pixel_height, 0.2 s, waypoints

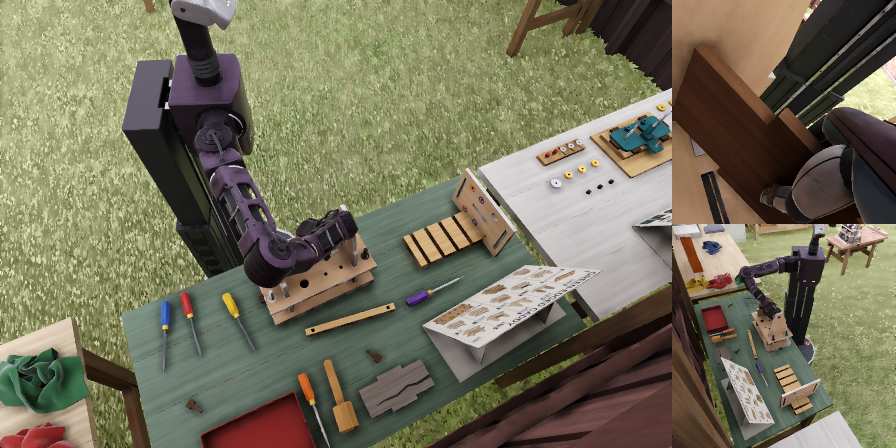R -70 1098 557, -4 100 -1, -88 -3 47, 6, tips 12 27 105, 17 47 105, 4 45 105, -10 43 102, -23 42 92. Base. Camera 1300, 1 87 50, 100 -1 0

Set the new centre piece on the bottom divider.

R308247198500511500494t501536482i499476487m500492495r501495497l500500500 B500500500
